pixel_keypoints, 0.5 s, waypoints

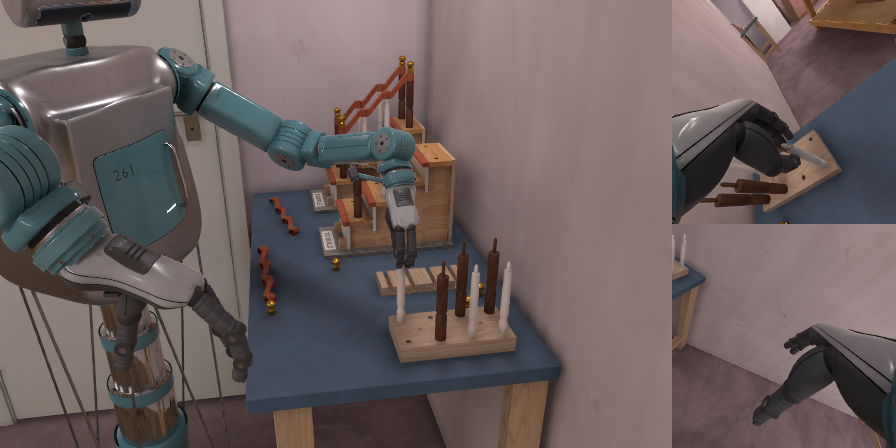R -145 128 545, 10 90 42, 99 -3 -16, 96, tips 15 -12 123, 21 106 124, 4 106 125. L 127 65 1140, 4 91 42, -19 -41 89, 25, tips 15 -27 124, 24 -66 125, 7 -67 125. Base. Camera 1597, -4 -91 -42

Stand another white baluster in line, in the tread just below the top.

R316534500 L563477507561554500565564512t500494500i500507500m500510500 B500500500
